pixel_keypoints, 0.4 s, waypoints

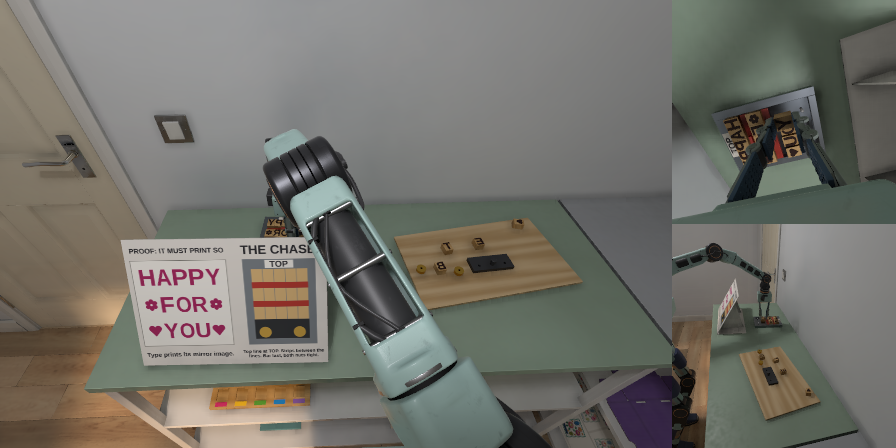R -121 36 941, 0 71 70, -3 70 -71, 29. Base. Camera 1567, 0 -71 -71

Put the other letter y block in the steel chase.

R453478515459516510457532517 B500500500
